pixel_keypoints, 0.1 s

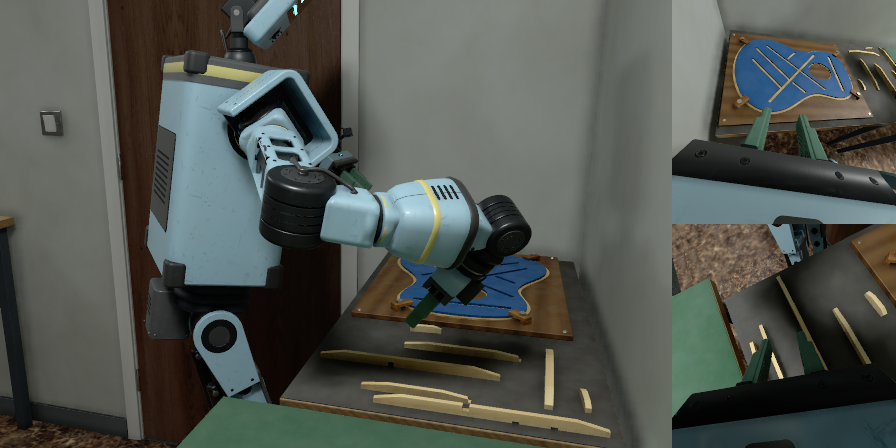R 137 149 1008, -52 71 48, 50 -21 84, 36. L 74 -102 1667, 69 67 -27, -52 21 -83, 36. Base. Camera 1360, 0 -97 -24

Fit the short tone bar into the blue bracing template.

R622584493575676481584656485 L496401500521446500531441500 B500500500
